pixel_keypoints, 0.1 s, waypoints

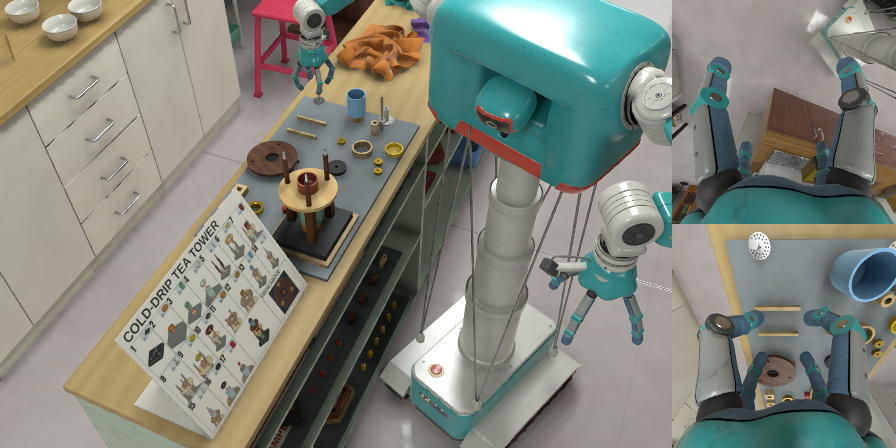R -61 -394 1969, 4 68 73, 33 68 -66, 61, tips 0 -37 123, 37 0 123, 0 37 123, -37 0 123. L 400 133 1086, 5 68 73, -69 -51 52, 126, tips 0 73 123, 73 0 123, 0 -73 123, -73 0 123. Base. Camera 2118, -5 -68 -73

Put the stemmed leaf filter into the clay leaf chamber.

R478226546476269543484289547t500500500i500500500m500500500r500500500 L774553500716588500798669500 B500500500
